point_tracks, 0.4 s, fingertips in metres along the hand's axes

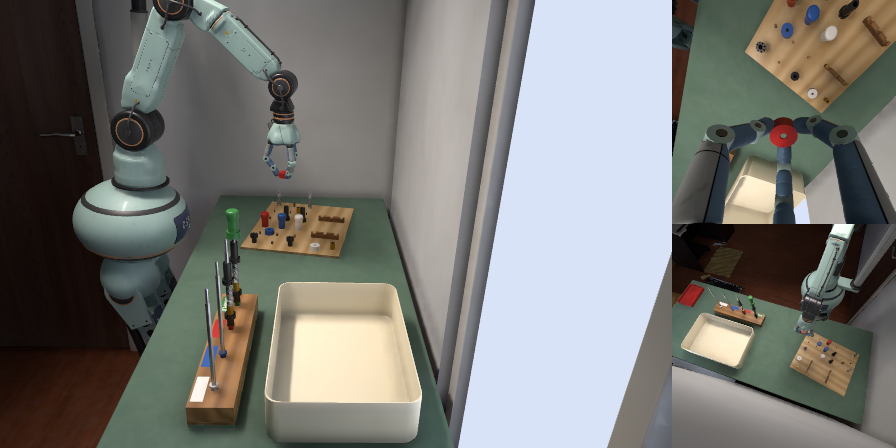R -152 -154 1550, -3 91 41, 100 3 1, 26, tips 0 -21 146, 18 10 146, -19 11 146. Base. Camera 776, 3 -91 -41
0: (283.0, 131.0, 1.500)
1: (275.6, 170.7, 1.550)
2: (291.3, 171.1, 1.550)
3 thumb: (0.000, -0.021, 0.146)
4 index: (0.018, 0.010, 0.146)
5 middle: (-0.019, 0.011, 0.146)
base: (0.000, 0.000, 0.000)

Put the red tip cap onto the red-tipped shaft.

0: (284.9, 130.3, 1.398)
1: (279.4, 173.2, 1.446)
2: (290.9, 173.2, 1.449)
3 thumb: (0.000, -0.013, 0.143)
4 index: (0.006, 0.004, 0.141)
5 middle: (-0.008, 0.004, 0.141)
